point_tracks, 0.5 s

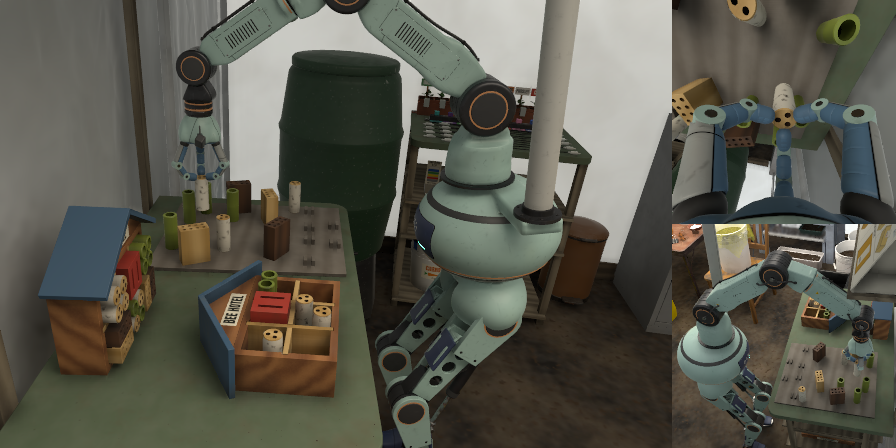R -309 -105 1212, -7 90 43, -96 -18 22, 23, tips 0 -20 132, 18 10 132, -16 9 133. Base. Camera 581, 7 -90 -43
0: (198.5, 126.2, 1.161)
1: (208.9, 178.9, 1.208)
2: (192.0, 175.8, 1.217)
3: (0.000, -0.020, 0.132)
4: (0.018, 0.010, 0.132)
5: (-0.016, 0.009, 0.133)
base: (0.000, 0.000, 0.000)

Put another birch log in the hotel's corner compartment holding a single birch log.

0: (203.5, 109.3, 1.076)
1: (211.8, 166.0, 1.124)
2: (199.2, 164.4, 1.128)
3: (0.000, -0.017, 0.131)
4: (0.013, 0.007, 0.130)
5: (-0.011, 0.006, 0.130)
